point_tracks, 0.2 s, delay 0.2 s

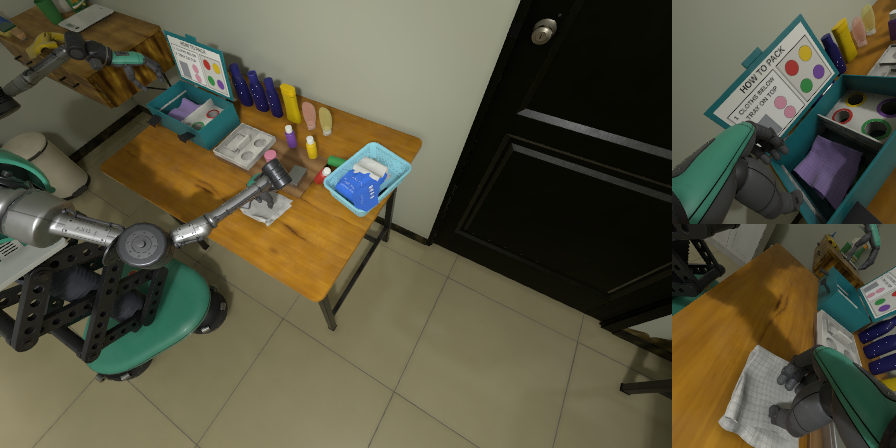R -224 -70 979, 7 50 86, -77 -52 37, 28, tips 15 26 124, 21 68 125, 4 68 126, -12 69 122, -28 70 109. L -666 -511 1121, 19 44 88, -79 60 -13, 50, tips 15 -14 125, 21 -79 125, 4 -79 126, -13 -80 121, -27 -82 109. Base. Camera 1528, -7 -51 -86
0: (252.8, 176.9, 0.876)
1: (269.4, 204.6, 0.970)
2: (259.1, 197.2, 0.988)
3: (0.015, 0.026, 0.124)
4: (0.021, 0.068, 0.125)
5: (0.004, 0.068, 0.126)
6: (-0.012, 0.069, 0.122)
7: (-0.028, 0.070, 0.109)
10: (125.2, 51.4, 1.015)
11: (142.8, 87.3, 1.116)
12: (159.5, 76.9, 1.125)
13: (0.015, -0.014, 0.125)
14: (0.021, -0.079, 0.125)
15: (0.004, -0.079, 0.126)
16: (-0.013, -0.080, 0.121)
17: (-0.027, -0.082, 0.109)
base: (0.000, 0.000, 0.000)

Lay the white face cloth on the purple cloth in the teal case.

0: (253.0, 177.2, 0.877)
1: (269.7, 204.8, 0.972)
2: (259.4, 197.5, 0.989)
5: (0.004, 0.068, 0.125)
10: (99.4, 51.1, 0.999)
11: (123.0, 86.2, 1.105)
12: (139.4, 76.4, 1.100)
15: (0.004, -0.080, 0.126)
